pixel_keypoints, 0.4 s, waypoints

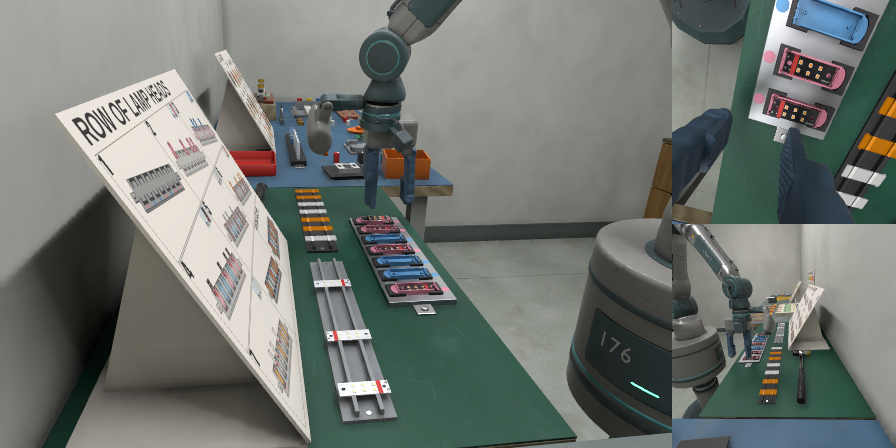R 69 -45 879, -3 88 47, -99 4 -14, 49. Base. Camera 310, 2 -94 -35

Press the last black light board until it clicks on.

R542373504556467505518470506 B500500500
